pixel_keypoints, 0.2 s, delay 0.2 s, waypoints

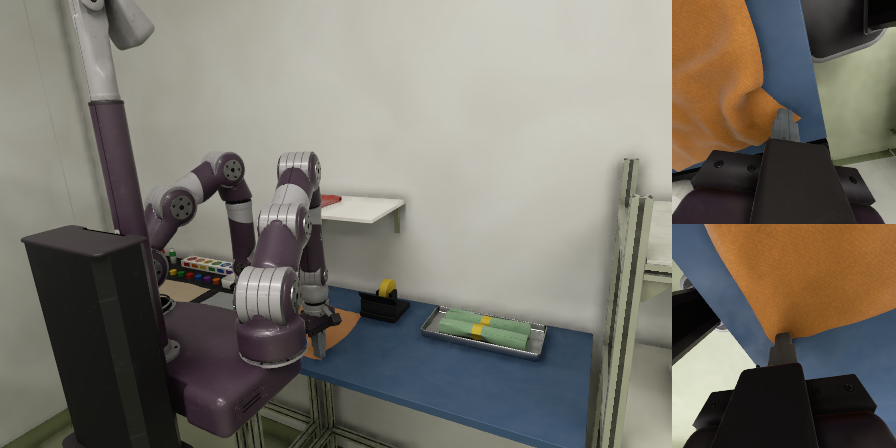R -44 342 1182, 6 96 28, 69 -24 68, 0. L -233 326 1283, 6 96 27, -86 19 -47, 0. Base. Camera 1480, -6 -96 -27

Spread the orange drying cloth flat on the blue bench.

R477632493478695493484690492 L411610505411667507417664503
